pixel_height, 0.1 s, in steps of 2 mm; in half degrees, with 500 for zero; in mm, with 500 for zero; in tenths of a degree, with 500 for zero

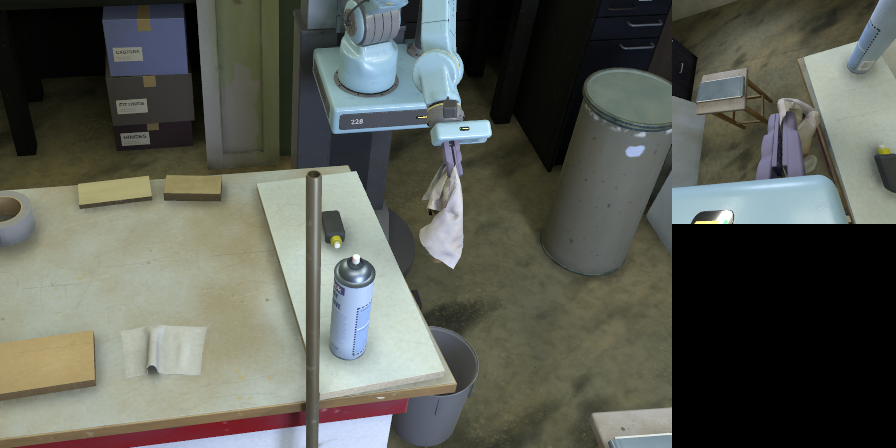R 266 928 1174, 15 56 -82, -98 0 -19, 2. Base. Camera 2034, 4 67 74, 100 -6 0

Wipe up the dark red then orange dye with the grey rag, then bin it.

R453169553500500500498 B500500500
